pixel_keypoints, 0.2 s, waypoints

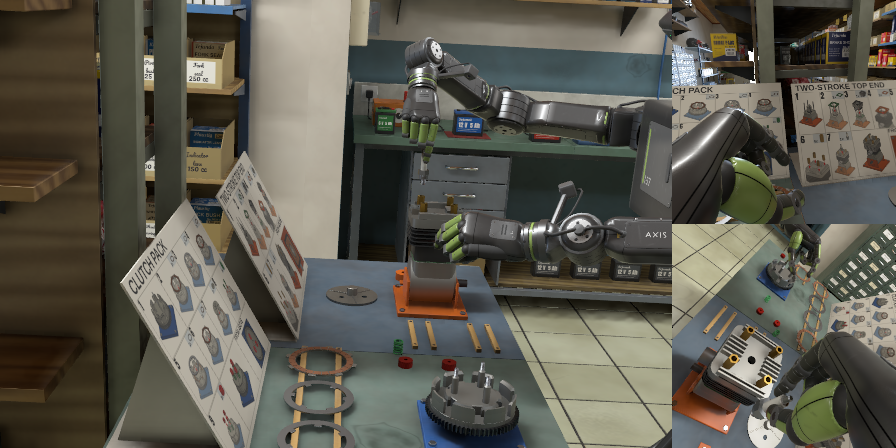R 186 -142 1702, -6 96 27, -4 27 -96, 1, tips 15 35 124, 16 57 125, 7 44 65, -10 42 58, -22 41 52. L 189 42 1345, -49 41 77, 84 47 28, 15, tips 15 -26 124, 15 -68 125, 6 -43 74, -10 -40 66, -21 -39 60. Base. Camera 611, 5 -96 -27

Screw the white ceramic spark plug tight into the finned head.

R598294482593381481594383484t501506499i501494498m500500500r500500500l500500500 L660492500623545501604529500t500500500i500500500m500500500r500500500l500500499 B500500500
